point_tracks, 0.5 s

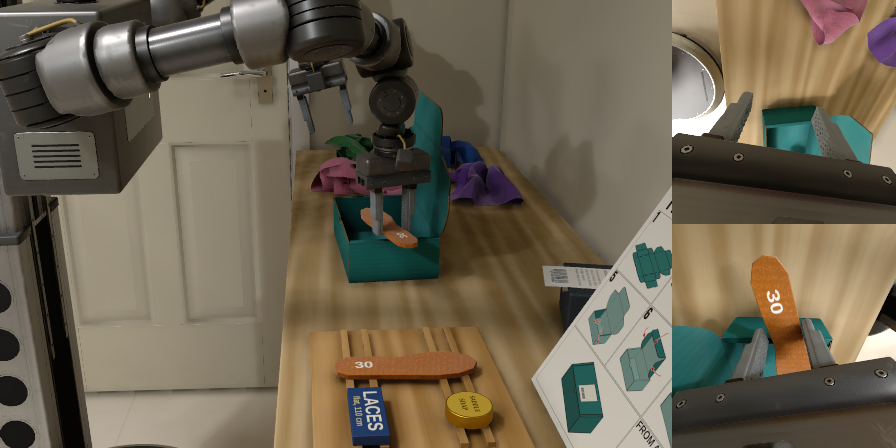R 92 2 1245, 1 94 34, -94 13 -33, 40. L -12 -209 1569, 25 90 35, 97 -21 -16, 70. Base. Camera 538, -1 -94 -34
0: (392.5, 152.7, 1.204)
1: (408.0, 221.9, 1.255)
2: (374.2, 226.6, 1.235)
10: (313.9, 64.5, 1.527)
11: (350.4, 116.3, 1.562)
12: (308.2, 126.3, 1.576)
base: (0.000, 0.000, 0.000)

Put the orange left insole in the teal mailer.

0: (384.4, 140.1, 1.312)
1: (399.1, 205.4, 1.357)
2: (368.2, 207.2, 1.349)
